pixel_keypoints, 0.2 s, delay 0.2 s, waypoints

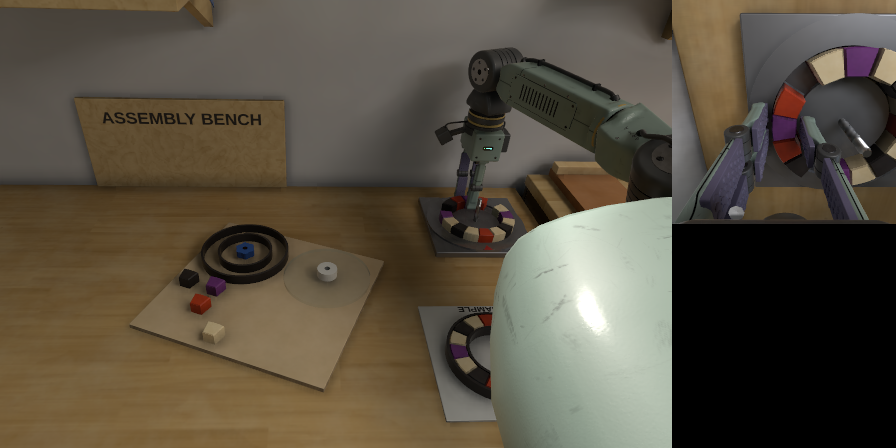R 261 -57 983, -3 82 57, 3 57 -82, 29. Base. Camera 543, 3 -82 -57

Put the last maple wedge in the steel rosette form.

R639354470620433471634452473 B500499500
